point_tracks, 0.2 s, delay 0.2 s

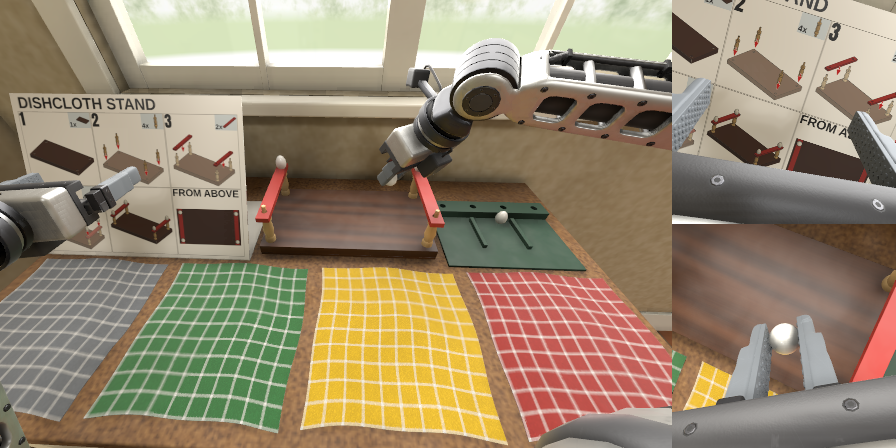R 98 -87 470, -29 31 90, 84 -37 40, 22. L -337 -59 349, -13 -50 86, 99 -9 10, 110. Base. Head -18 42. Camera 407, 0 -74 -67
0: (431.8, 132.3, 0.362)
1: (381.0, 177.8, 0.462)
2: (398.8, 170.9, 0.478)
10: (-8.2, 223.8, 0.246)
11: (133.5, 175.3, 0.355)
12: (26.5, 182.3, 0.342)
base: (0.000, 0.000, 0.000)
head: (-0.315, 0.734)

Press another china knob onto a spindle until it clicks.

0: (370.3, 139.5, 0.348)
1: (345.0, 179.5, 0.460)
2: (355.7, 177.6, 0.464)
